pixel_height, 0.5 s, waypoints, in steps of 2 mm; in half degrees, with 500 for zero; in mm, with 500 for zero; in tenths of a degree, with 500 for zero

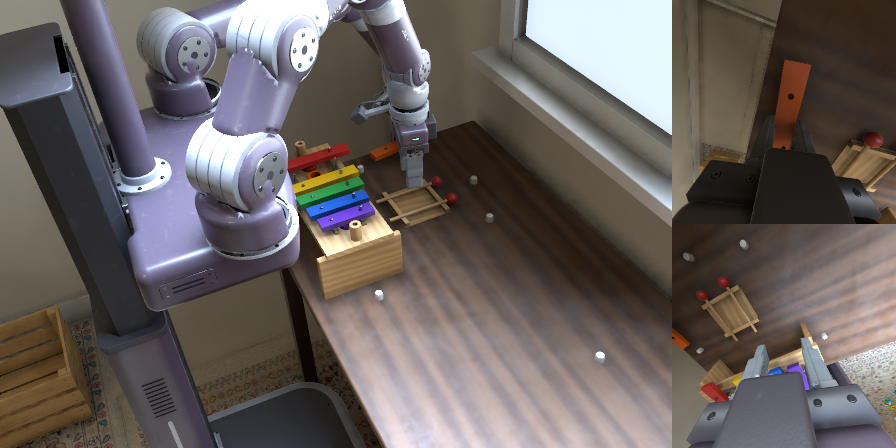R 60 819 1082, 0 100 0, 12 0 -99, 48. L 60 982 1426, 0 100 0, 49 0 -87, 27. Base. Camera 1743, -7 65 76, 100 10 0

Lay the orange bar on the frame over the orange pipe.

R410171462500500500500 L378112440500506500473 B500500500
